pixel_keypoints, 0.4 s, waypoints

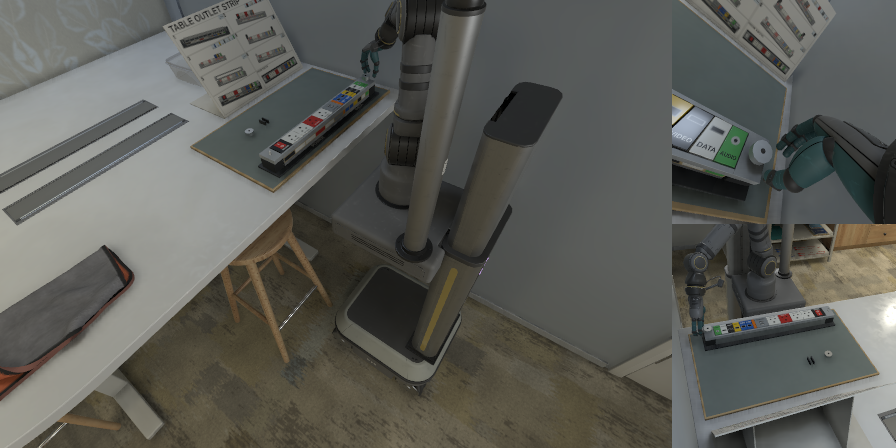R 116 -512 1102, 6 64 76, -55 -62 56, 30, tips 13 18 104, 18 61 106, 3 60 105. Base. Camera 1607, -6 -64 -77

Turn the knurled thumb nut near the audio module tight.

R521220487526282488518274489t500500500i500500499m499500501 B500500500
